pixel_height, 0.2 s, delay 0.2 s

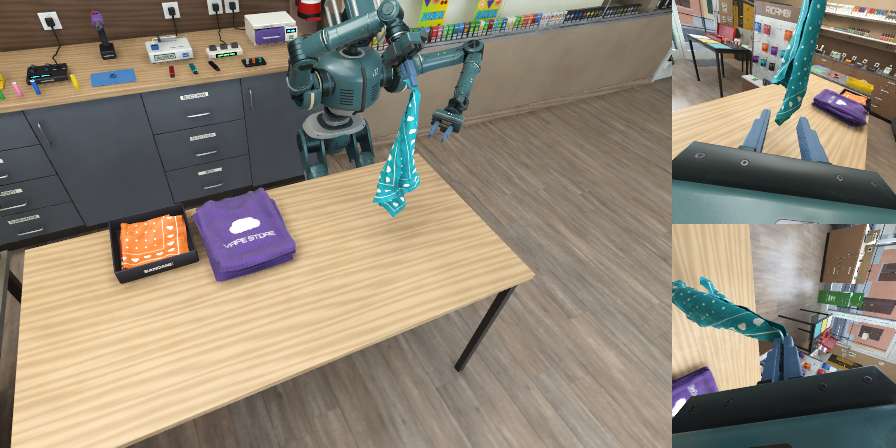R 243 526 1068, 32 63 -71, 49 -75 -44, 3. L 420 821 1268, -51 17 -84, -86 0 52, 38. Base. Camera 1102, 4 72 70, 100 -6 0

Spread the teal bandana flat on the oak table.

R409083574494485517497 L438136279500508500500 B500500500
